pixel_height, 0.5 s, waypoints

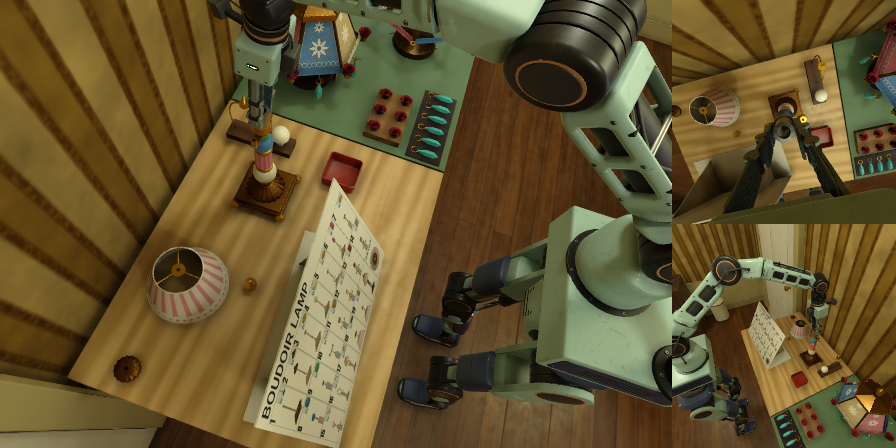R -67 622 509, -9 100 3, 30 0 95, 32. Base. Camera 929, 10 90 42, 99 -11 0

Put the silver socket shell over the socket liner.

R260110303500500500490
